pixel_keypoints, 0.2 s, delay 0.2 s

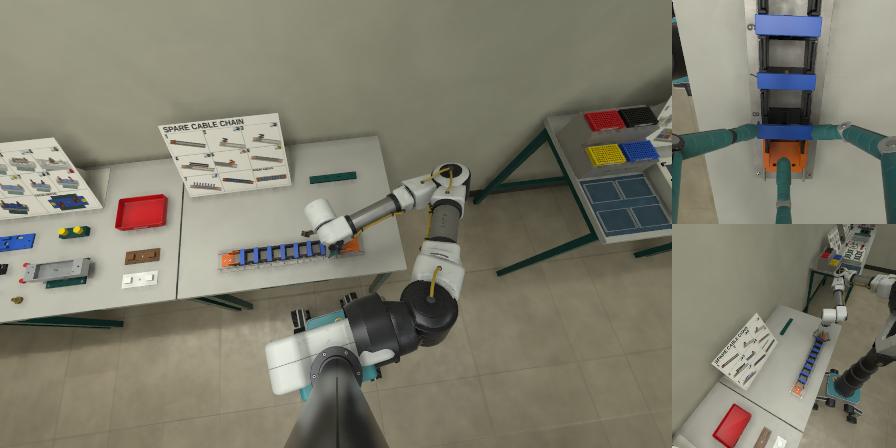R 14 70 1086, 20 33 92, 35 -90 24, 48, tips 0 -37 199, 31 21 199, -14 8 195. Base. Camera 1094, 0 -36 -93

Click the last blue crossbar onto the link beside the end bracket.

R496513504501536505505517502t500515497i486479495m500500500 B500500500
